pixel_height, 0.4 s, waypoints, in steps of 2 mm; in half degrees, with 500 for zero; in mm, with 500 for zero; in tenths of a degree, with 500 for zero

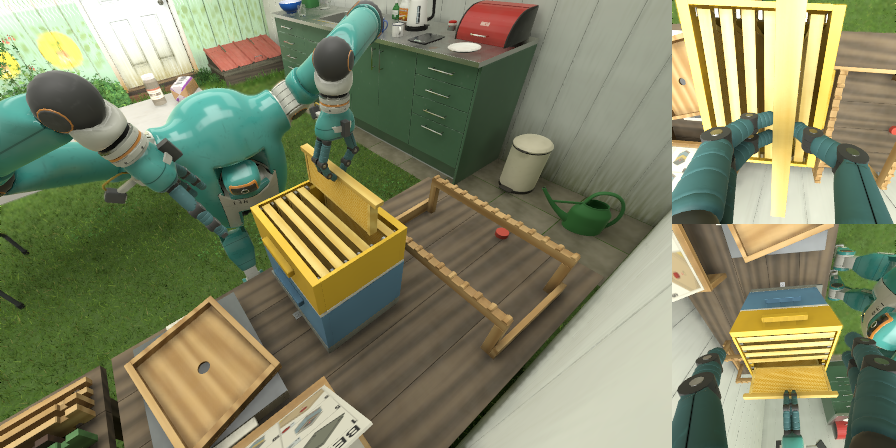R -267 343 412, 30 93 21, -57 0 82, 126, tips 0 -75 146, 12 74 146, -12 74 147. L -31 400 584, -5 100 -2, 81 6 58, 15, tips 0 16 144, 12 -16 146, -12 -16 146. Base. Camera 1528, -6 70 71, 100 8 0

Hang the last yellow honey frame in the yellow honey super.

R205206593t500500500i500500501m500499500 L338185541498500499485t500471483i500524489m500524489 B500500500
